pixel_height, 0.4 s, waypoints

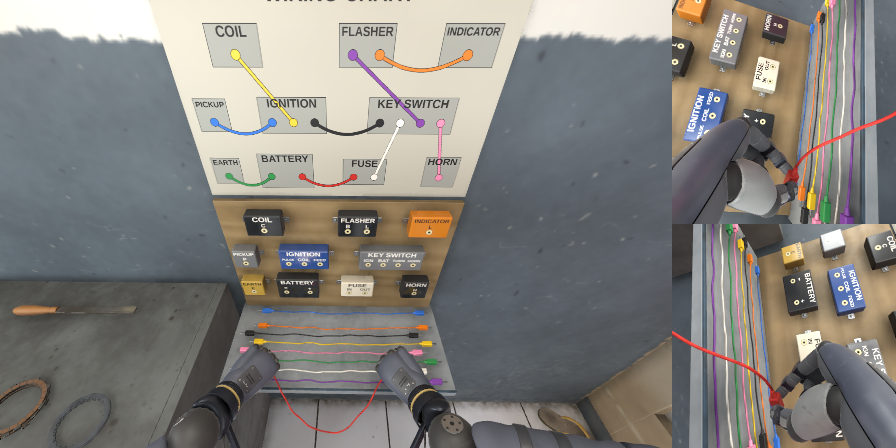R 135 655 296, 22 77 60, -75 -27 61, 1, tips 14 35 124, 16 57 125, 7 45 63, -11 43 56, -22 42 51. L -169 656 301, -20 77 61, -77 26 -58, 1, tips 13 -35 124, 16 -57 125, 7 -45 63, -10 -43 56, -22 -41 51. Base. Head 0 39. Camera 742, 0 62 78, 100 0 0

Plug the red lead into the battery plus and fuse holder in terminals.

R363345103506466508499t503513495i502487495m500500500r500500500l500500499 L292344102505534491499t503487496i502512496m500500501r500500500l500500500 B500500500
